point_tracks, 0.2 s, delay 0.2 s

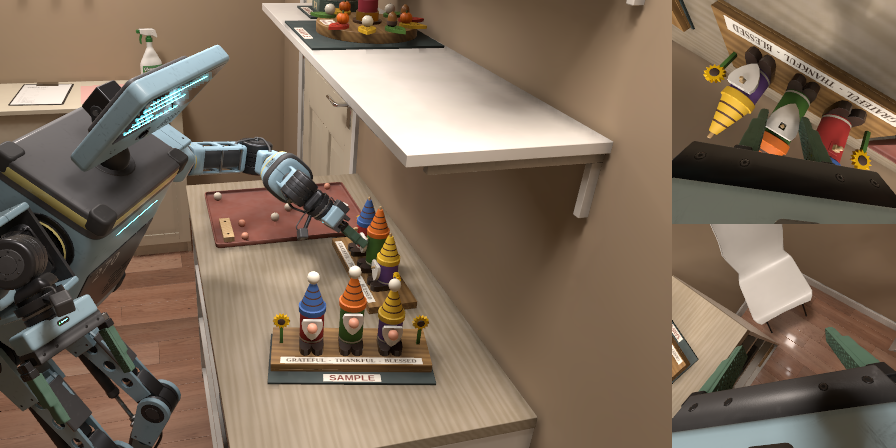R -343 233 909, 46 87 16, -48 40 -78, 110. L 59 43 1639, 72 63 30, -27 -14 95, 43. Base. Camera 920, 5 -88 -48
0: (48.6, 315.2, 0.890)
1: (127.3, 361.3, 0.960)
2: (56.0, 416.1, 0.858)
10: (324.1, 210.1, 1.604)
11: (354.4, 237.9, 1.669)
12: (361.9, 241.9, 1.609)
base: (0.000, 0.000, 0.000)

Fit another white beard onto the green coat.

0: (48.7, 315.3, 0.890)
1: (127.3, 361.3, 0.960)
2: (56.1, 416.1, 0.858)
10: (327.3, 209.8, 1.606)
11: (357.9, 237.8, 1.667)
12: (364.4, 241.2, 1.616)
